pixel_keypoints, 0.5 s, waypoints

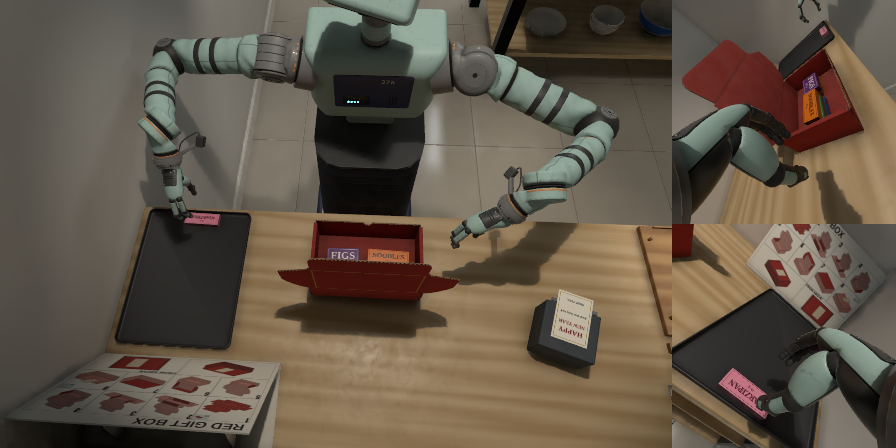R -363 -51 1102, 16 44 88, -8 90 -43, 52, tips 13 7 105, 18 71 105, 4 71 106. L 291 31 989, -10 48 87, 92 -28 26, 40, tips 13 -13 105, 18 -65 105, 4 -66 105. Base. Camera 1924, -3 -44 -90

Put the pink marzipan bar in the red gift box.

R343453558367471550361503555t500507500i500494500m500495500 L649479500640513501616526499t500500500 B500500500
